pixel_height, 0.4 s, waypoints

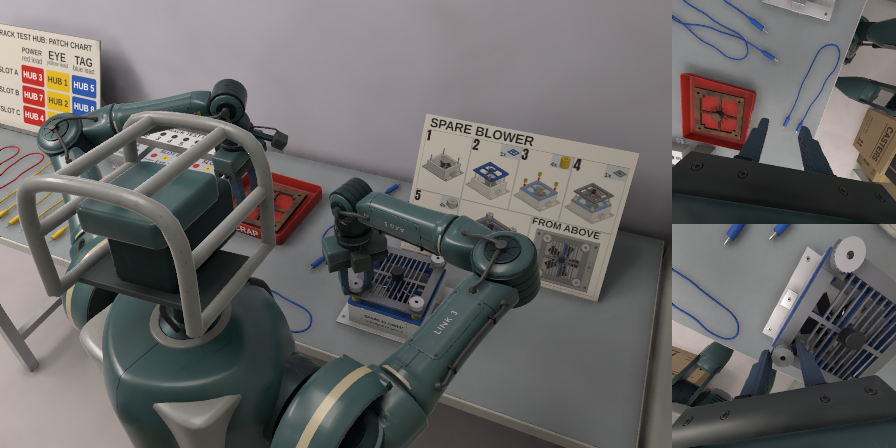R -22 863 801, -1 100 0, 96 1 29, 35. L -226 745 947, 0 100 0, -44 0 -90, 42. Base. Camera 968, -5 66 75, 100 7 0

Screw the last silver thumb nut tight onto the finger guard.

R356283105501403500500 L248193223500500500500 B500500500
